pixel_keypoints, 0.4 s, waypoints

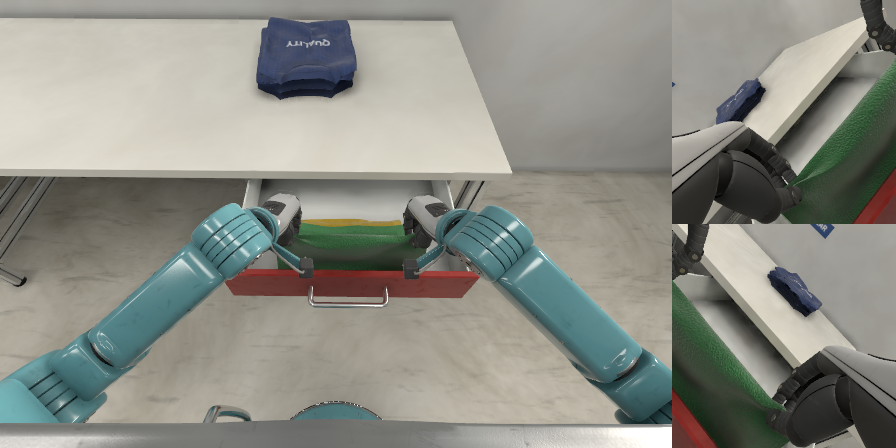R 144 25 592, -2 47 88, -16 -87 46, 3, tips 17 41 123, 21 59 125, 4 59 125. L -84 22 594, 2 47 88, -18 87 -46, 3, tips 17 -41 123, 21 -59 125, 4 -60 124. Base. Head 0 56. Camera 1363, 0 -56 -83

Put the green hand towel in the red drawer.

R590468536575523532573511527t499510496i500491497m501497499 L444466536453522532455509527t500490496i499510496m499503499 B500500500 E500499
